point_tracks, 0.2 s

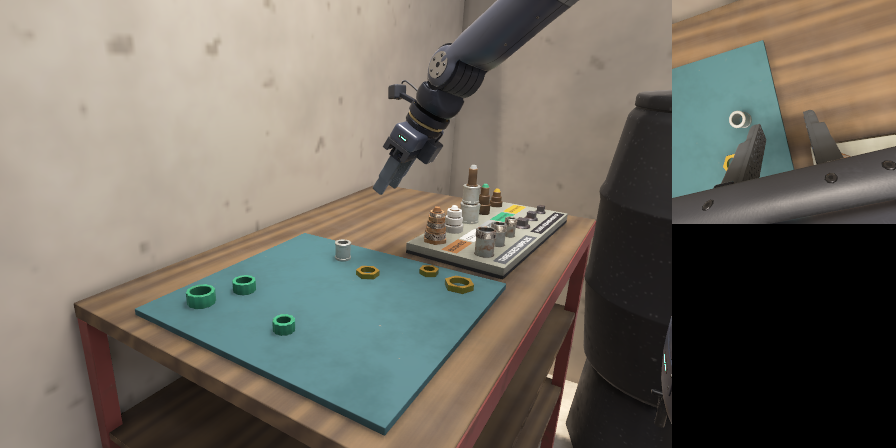R 93 -73 868, -42 73 54, 56 -27 79, 42. Base. Camera 1168, 0 -95 -32
0: (420.9, 126.2, 0.803)
1: (378.2, 185.9, 0.843)
2: (394.7, 178.9, 0.893)
base: (0.000, 0.000, 0.000)

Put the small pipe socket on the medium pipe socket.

0: (399.8, 141.1, 0.787)
1: (357.2, 201.4, 0.826)
2: (374.6, 193.4, 0.876)
